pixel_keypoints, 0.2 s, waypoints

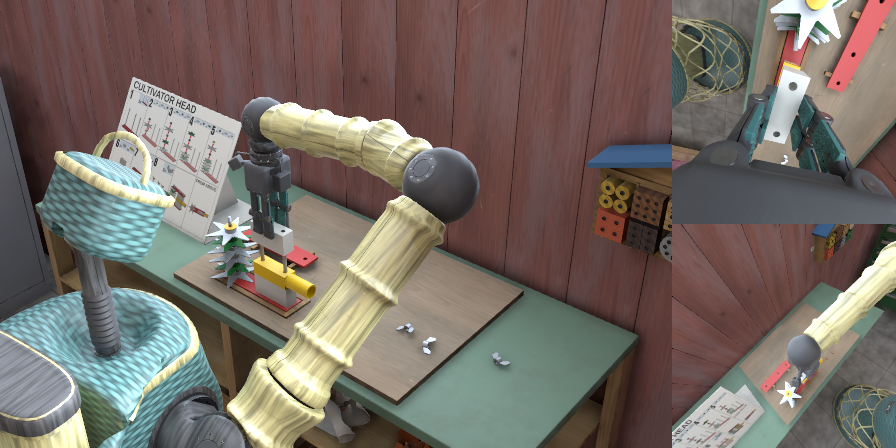R -133 -1 1843, 2 85 52, 66 -40 63, 30. Camera 1194, -3 -84 -54

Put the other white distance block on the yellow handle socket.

R432430504428512506442501502
